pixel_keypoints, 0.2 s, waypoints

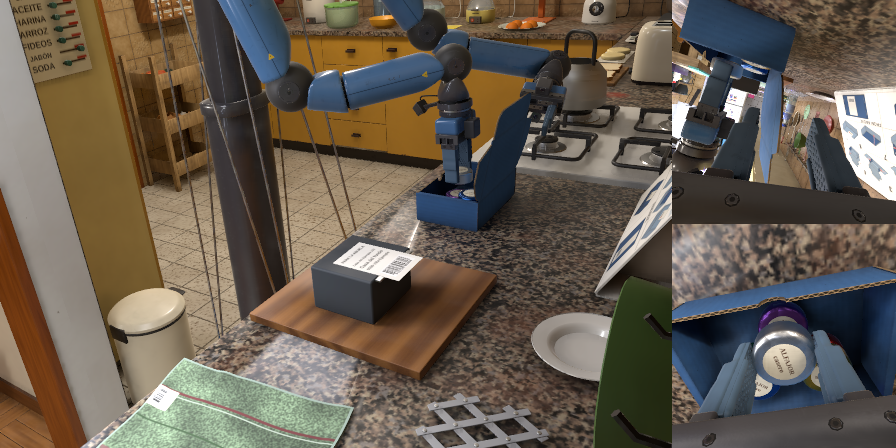R 256 -109 1266, 13 91 39, 56 -40 73, 52. L 434 -217 1339, -42 73 -54, 90 23 -38, 44. Base. Camera 542, -8 -90 -43

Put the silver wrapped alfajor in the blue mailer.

R616355508613446510627429506 L706303500 B500500500
